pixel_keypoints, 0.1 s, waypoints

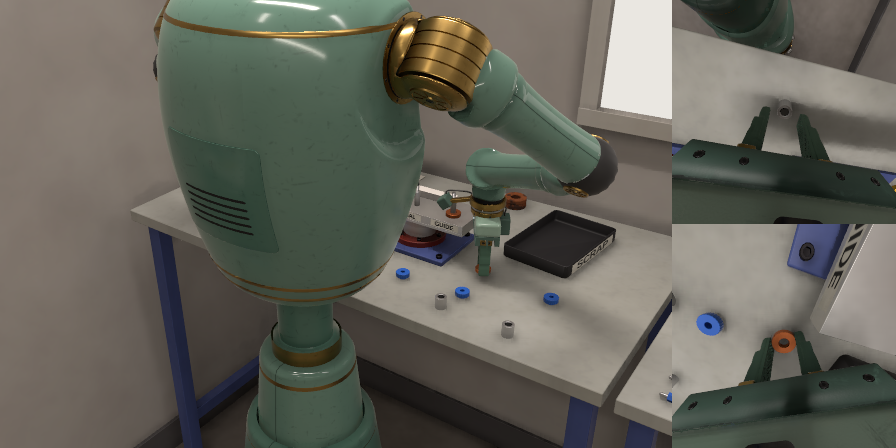R 299 83 1509, 3 89 46, 13 -46 88, 30. L -86 19 1600, 3 89 46, -79 -26 55, 38. Base. Camera 798, -3 -89 -46

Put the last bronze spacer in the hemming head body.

R647453491644537500644529483 L456436500449506500470517500 B500500500
